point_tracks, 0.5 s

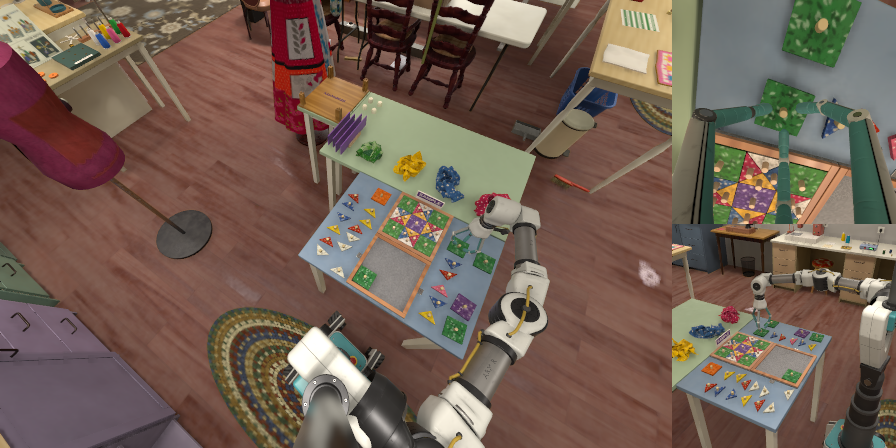R 547 88 1064, 1 46 89, -70 63 -32, 38, tips 0 -25 199, 22 13 199, -22 12 199. Base. Camera 1035, -1 -45 -89
0: (474.7, 231.3, 0.957)
1: (464.4, 238.8, 1.073)
2: (457.3, 247.5, 1.054)
3: (0.000, -0.025, 0.199)
4: (0.022, 0.013, 0.199)
5: (-0.022, 0.012, 0.199)
base: (0.000, 0.000, 0.000)

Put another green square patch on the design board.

0: (472.0, 233.1, 0.975)
1: (460.5, 242.3, 1.086)
2: (456.7, 246.9, 1.076)
3: (0.000, -0.011, 0.198)
4: (0.009, 0.005, 0.198)
5: (-0.009, 0.005, 0.198)
